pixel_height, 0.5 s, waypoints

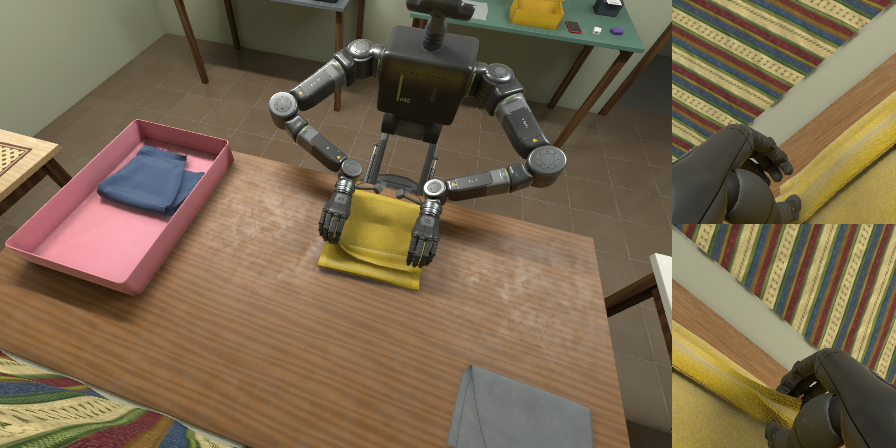R 16 835 527, -20 74 -64, -18 -67 -72, 28, tips 15 26 124, 21 68 125, 4 69 126, -12 70 122, -28 71 109. L 239 835 456, -20 75 -64, 28 67 69, 23, tips 15 -30 123, 21 -67 125, 4 -68 125, -13 -68 122, -28 -69 110. Base. Camera 870, 2 82 57, 100 -2 0

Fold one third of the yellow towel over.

R335237035504500499515t500489501i500510501m500509500r500510500l500508500 L410259038504500499524t499520501i500490501m500491500r500490500l500490500 B501500500
